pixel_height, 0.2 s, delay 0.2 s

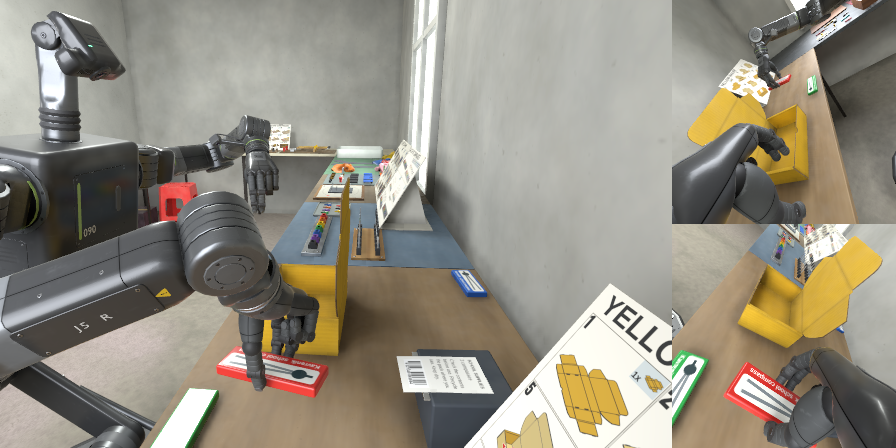R -79 308 430, 0 100 -1, 34 1 94, 42, tips 15 15 124, 24 72 125, 6 72 125, -10 42 57, -22 41 51. L -194 227 941, 5 99 -16, -27 17 95, 60, tips 15 -9 124, 23 -84 126, 6 -84 125, -10 -40 66, -21 -39 59. Base. Camera 421, 0 28 96, 100 0 0

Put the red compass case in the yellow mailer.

R268314122500552500485t502525495i499488497m499488496r500500500l500500500 L256205194500500500501t500500500i500500500m500501500r500500500l500500500 B500500500
